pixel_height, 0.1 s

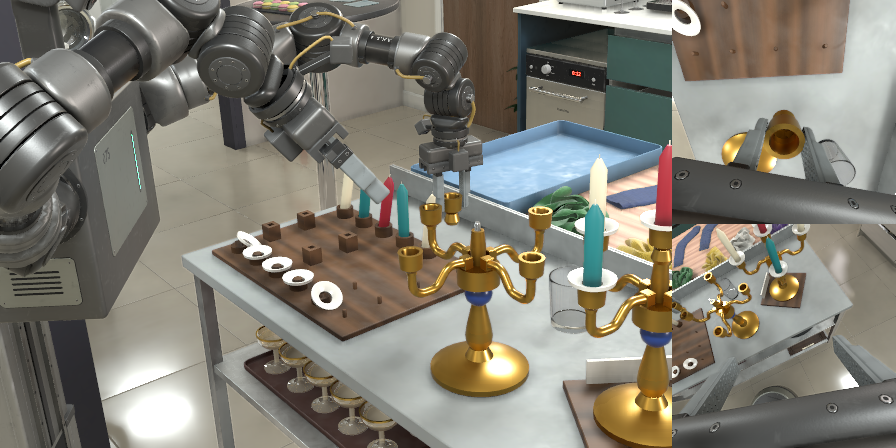R -2 363 1024, 56 78 28, 35 8 -93, 110. L 175 659 1647, 0 100 0, 95 0 31, 39. Camera 889, -3 39 92, 100 7 0

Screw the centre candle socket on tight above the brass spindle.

R355171525 L454191265500479500494
